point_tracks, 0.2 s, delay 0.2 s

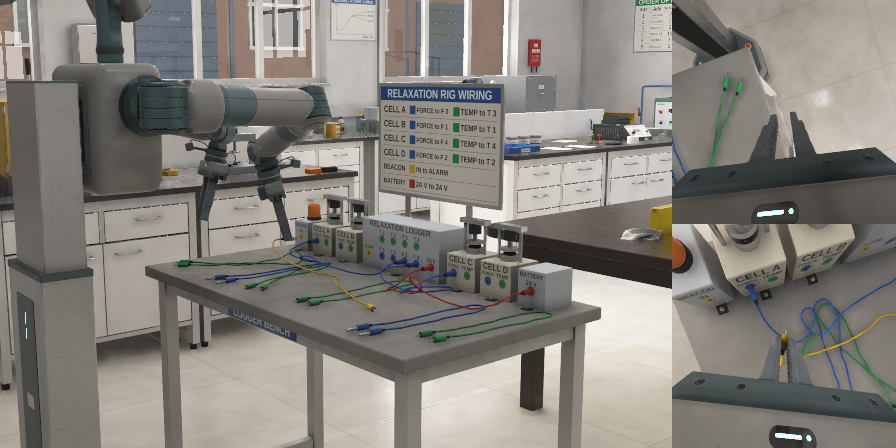R -142 35 2607, 26 94 20, 19 15 -97, 12. L -401 -25 2705, -22 97 5, -46 -15 88, 23. Base. Camera 542, -1 -99 -17
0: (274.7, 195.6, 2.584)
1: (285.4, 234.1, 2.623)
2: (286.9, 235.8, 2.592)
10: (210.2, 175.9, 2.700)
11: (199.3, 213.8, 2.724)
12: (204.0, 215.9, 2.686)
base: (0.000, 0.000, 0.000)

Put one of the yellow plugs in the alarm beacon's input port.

0: (273.3, 196.7, 2.679)
1: (281.3, 233.3, 2.724)
2: (284.7, 234.3, 2.707)
10: (210.2, 176.0, 2.700)
11: (199.3, 213.9, 2.724)
12: (204.0, 215.9, 2.686)
